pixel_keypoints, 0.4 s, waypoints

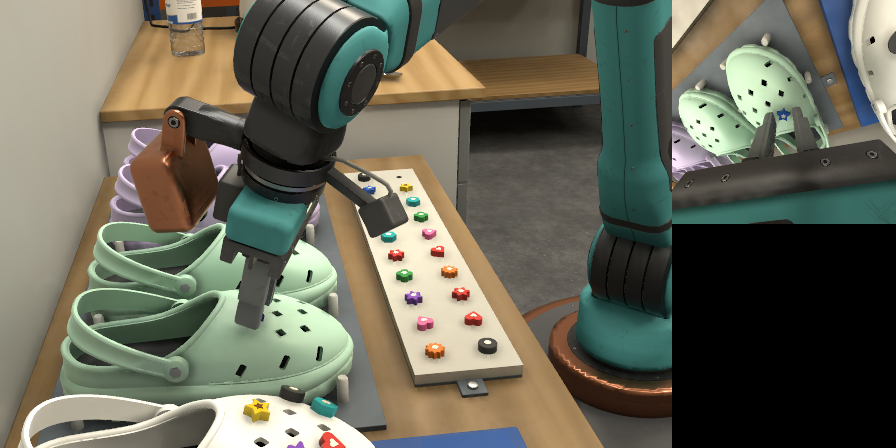R -67 64 700, -22 80 56, -24 51 -82, 23. Camera 446, -3 -91 -41

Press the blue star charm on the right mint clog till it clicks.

R450425496
